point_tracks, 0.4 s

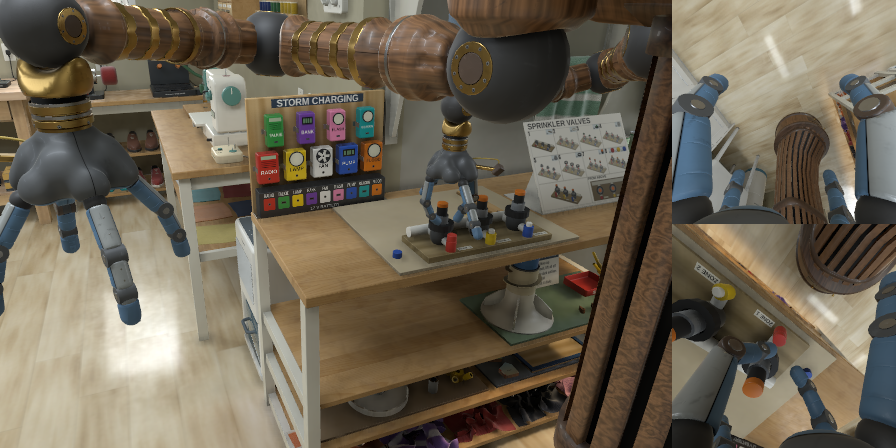R 283 -17 1304, 0 91 41, -96 11 -26, 34, tips 0 -27 179, 146 0 158, 0 26 178, -145 0 158. L -294 59 629, 0 91 41, -65 -31 69, 195, tips 0 110 179, 110 0 179, 0 -110 179, -110 0 179. Camera 639, 0 -91 -41
0: (450.9, 171.2, 1.255)
1: (456.0, 215.0, 1.311)
2: (436.7, 217.3, 1.297)
3: (0.000, -0.027, 0.179)
4: (0.146, 0.000, 0.158)
5: (0.000, 0.026, 0.178)
6: (-0.145, 0.000, 0.158)
10: (75.5, 177.9, 0.581)
11: (69.8, 241.5, 0.704)
12: (128.0, 307.9, 0.554)
13: (0.000, 0.110, 0.179)
14: (0.110, 0.000, 0.179)
15: (0.000, -0.110, 0.179)
16: (-0.110, 0.000, 0.179)

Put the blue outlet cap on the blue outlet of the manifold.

0: (419.3, 166.0, 1.247)
1: (426.5, 210.7, 1.301)
2: (405.5, 212.1, 1.293)
3: (0.000, -0.028, 0.179)
4: (0.147, 0.000, 0.157)
5: (0.000, 0.027, 0.178)
10: (74.8, 178.6, 0.581)
11: (69.3, 242.1, 0.704)
12: (127.4, 308.6, 0.555)
